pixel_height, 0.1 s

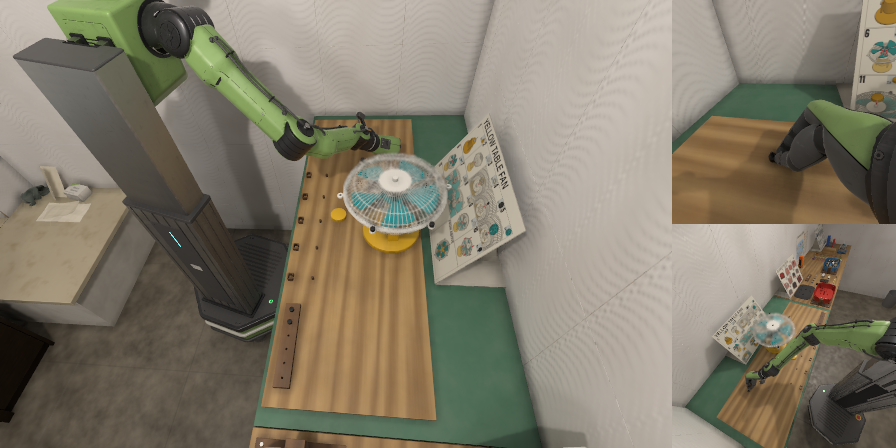R 143 857 1003, 10 80 59, 99 0 -17, 0, tips 15 40 124, 17 51 126, 7 44 68, -10 42 61. Base. Camera 887, -5 79 61, 100 7 0

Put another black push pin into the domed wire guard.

R389146031500501500500t500505498i500496498m500500500r500500500 B500500500
